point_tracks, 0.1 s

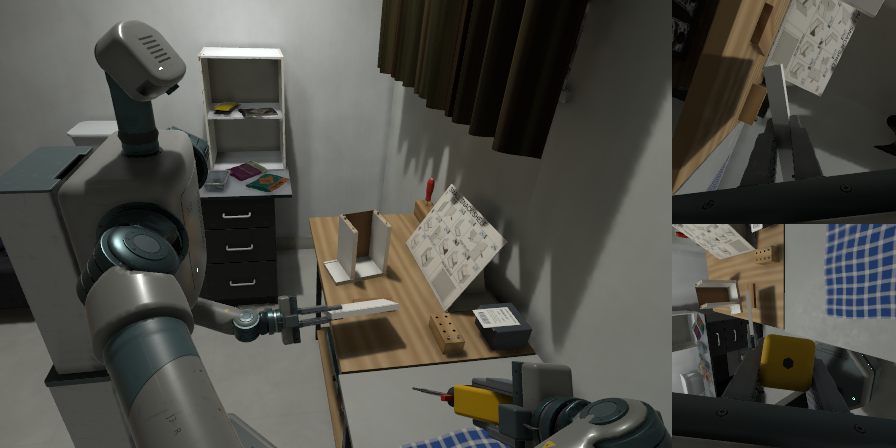R 214 259 606, -14 25 96, -6 96 -26, 42. L 6 254 1203, 96 -9 25, -10 -99 4, 16. Base. Camera 909, 4 -87 -50
0: (531.7, 418.4, 0.491)
1: (482.1, 379.0, 0.614)
2: (483.2, 424.7, 0.598)
10: (295.9, 317.1, 1.173)
11: (336.4, 305.0, 1.203)
12: (337.6, 317.4, 1.202)
base: (0.000, 0.000, 0.000)

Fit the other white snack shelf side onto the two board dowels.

0: (531.6, 417.8, 0.490)
1: (482.1, 382.2, 0.612)
2: (483.0, 420.5, 0.599)
10: (302.9, 308.2, 1.161)
11: (343.1, 297.8, 1.198)
12: (344.6, 304.7, 1.190)
